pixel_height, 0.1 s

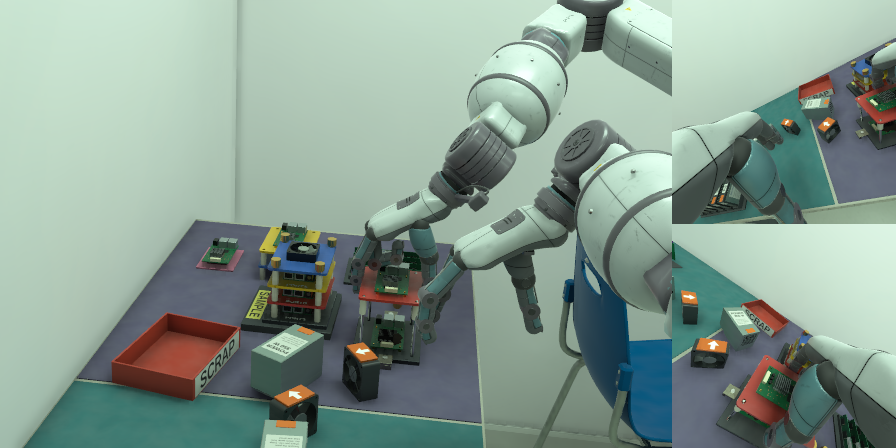R 122 596 1275, -1 100 0, -99 -1 12, 60, tips 22 3 154, 21 111 155, 9 55 80. L 215 516 1006, 0 100 0, 99 0 15, 119, tips 22 14 152, 30 -130 154, 6 -130 154. Camera 695, 2 36 93, 100 -5 0

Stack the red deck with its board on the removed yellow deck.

R392271124500500500485t501530499i502471499m500500500 L480322179
